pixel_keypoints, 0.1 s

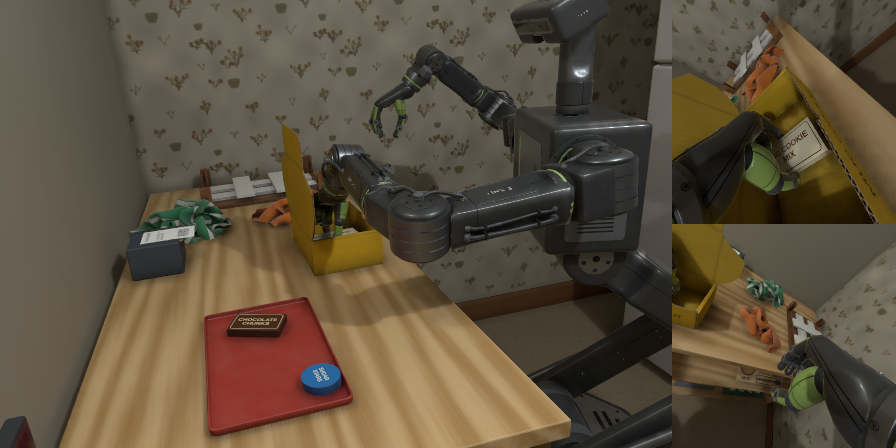R 145 -253 1445, -1 94 33, -100 -4 8, 26, tips 15 26 124, 21 68 126, 4 67 125, -12 68 122, -27 70 109. L -11 30 1179, -6 95 30, 34 30 -89, 35, tips 15 -13 124, 15 -80 125, 6 -45 63, -10 -43 56, -22 -42 50. Base. Camera 456, -8 -94 -33

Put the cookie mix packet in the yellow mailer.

R553297500557363500543363500i500500499m500500500r500499500l500500500 L498453505498534511492525499t502476496i502523496m500500500r500500500l500500500 B500500500
